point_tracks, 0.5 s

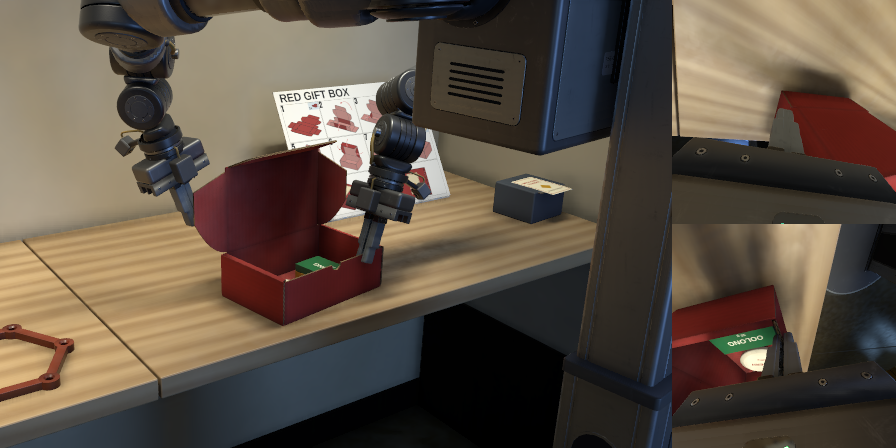R 51 54 1400, -27 96 8, 72 26 -65, 3. L -237 -11 1329, 26 85 46, 66 -50 56, 0. Base. Camera 590, 4 -94 -33
0: (383.3, 187.4, 1.390)
1: (359.5, 252.4, 1.407)
2: (369.2, 256.0, 1.392)
10: (164.7, 151.3, 1.273)
11: (195.0, 213.4, 1.334)
12: (185.8, 219.5, 1.323)
base: (0.000, 0.000, 0.000)

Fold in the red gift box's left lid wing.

0: (383.1, 189.7, 1.392)
1: (359.9, 254.8, 1.408)
2: (368.5, 258.0, 1.395)
10: (167.1, 153.6, 1.264)
11: (197.0, 215.3, 1.328)
12: (187.7, 221.5, 1.317)
